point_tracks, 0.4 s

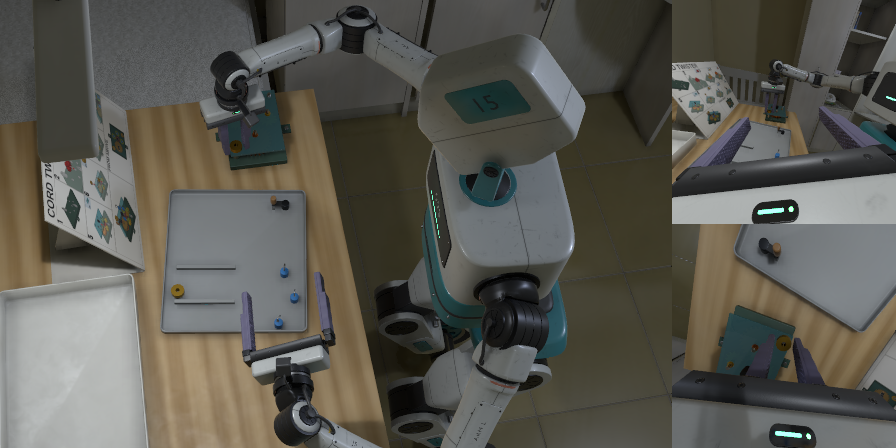R -222 -175 2102, -5 50 87, -92 32 -23, 34. L -96 120 1716, -12 -81 57, 95 -27 -18, 128. Base. Camera 1814, 5 -49 -87
0: (232.2, 111.7, 1.998)
1: (246.3, 140.4, 2.108)
2: (223.2, 147.7, 2.096)
10: (288.2, 348.3, 1.647)
11: (320.4, 278.9, 1.703)
12: (243.8, 299.9, 1.729)
base: (0.000, 0.000, 0.000)

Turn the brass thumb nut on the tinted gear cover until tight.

0: (232.3, 111.5, 1.998)
1: (238.9, 134.1, 2.115)
2: (231.0, 153.4, 2.089)
10: (288.3, 348.3, 1.647)
11: (320.4, 278.8, 1.703)
12: (243.8, 300.0, 1.729)
